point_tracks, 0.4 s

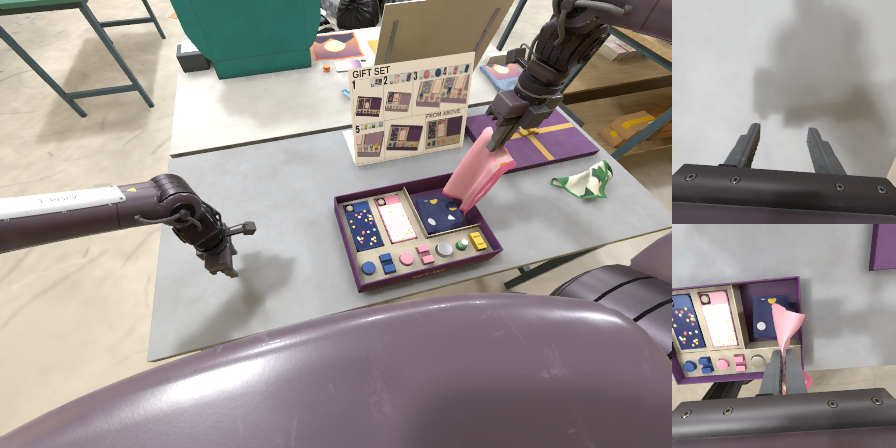R 359 -178 569, 0 51 86, 97 -21 12, 4. L -278 105 682, 0 50 87, 24 84 -48, 55. Base. Head -14 60. Camera 692, 0 -50 -87
0: (530.4, 92.9, 0.465)
1: (489.9, 144.5, 0.567)
2: (499.4, 142.7, 0.570)
10: (213.6, 242.7, 0.579)
11: (232.6, 275.0, 0.664)
12: (231.4, 249.6, 0.701)
base: (0.000, 0.000, 0.000)
head: (-0.246, 1.048)

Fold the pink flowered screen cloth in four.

0: (529.2, 104.3, 0.489)
1: (491.3, 151.5, 0.592)
2: (498.9, 150.0, 0.594)
10: (213.5, 242.7, 0.578)
11: (232.5, 275.0, 0.664)
12: (231.3, 249.6, 0.701)
